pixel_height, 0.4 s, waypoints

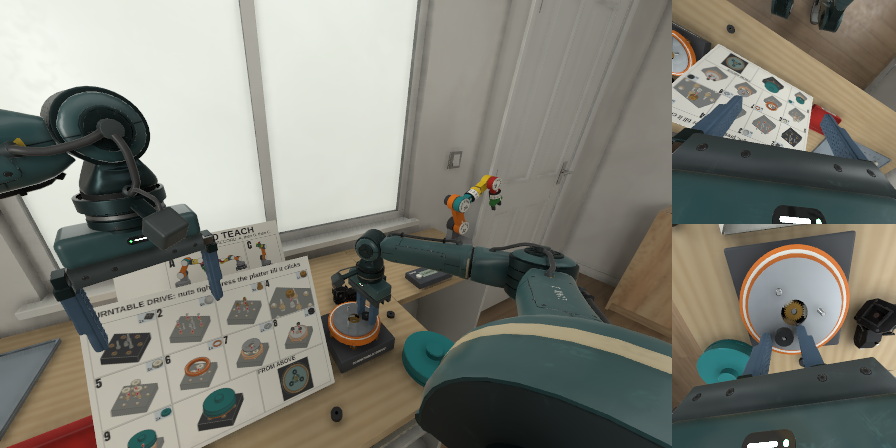R 81 482 501, 0 100 0, -55 -1 83, 36. L -210 218 234, 0 100 0, -74 0 -68, 110. Base. Camera 574, 0 40 91, 100 0 0

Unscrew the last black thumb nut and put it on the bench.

R366313091500551500484 L164309356 B500500500
